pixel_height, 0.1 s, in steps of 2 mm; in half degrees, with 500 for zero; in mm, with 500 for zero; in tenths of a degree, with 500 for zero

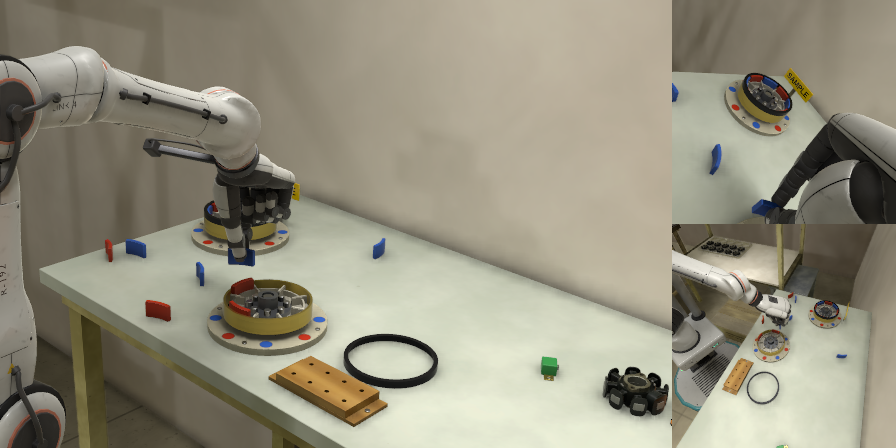R -128 587 1351, 1 100 6, 22 -6 97, 0, tips 22 54 176, 23 77 178, 9 64 89, -14 61 80, -31 60 72. Base. Camera 1544, 1 37 93, 100 -4 0

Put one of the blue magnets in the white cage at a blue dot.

R261249477501486499500t501511497i502489497m500500500r499500500l501500500 B500500500
